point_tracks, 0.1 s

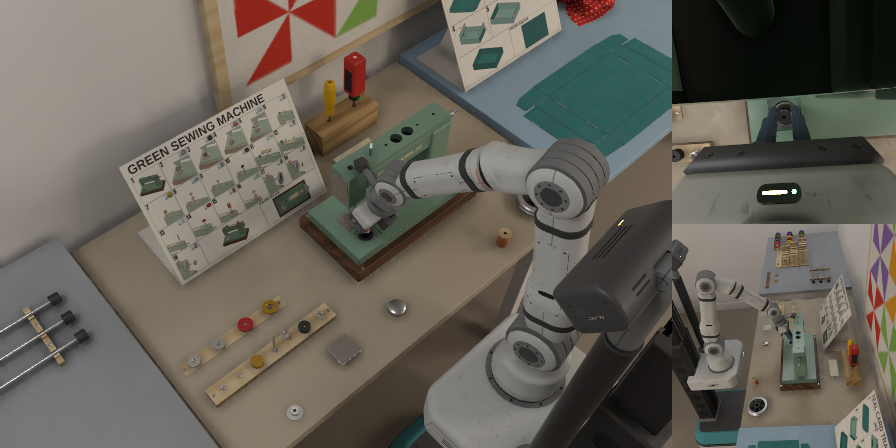R 64 0 1523, -24 35 91, 75 -52 40, 19. Base. Camera 2079, 0 -61 -79
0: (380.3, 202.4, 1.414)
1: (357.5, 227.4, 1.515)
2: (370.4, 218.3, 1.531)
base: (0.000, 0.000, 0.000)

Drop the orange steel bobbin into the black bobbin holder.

0: (380.1, 204.0, 1.418)
1: (360.6, 226.6, 1.523)
2: (367.2, 221.9, 1.531)
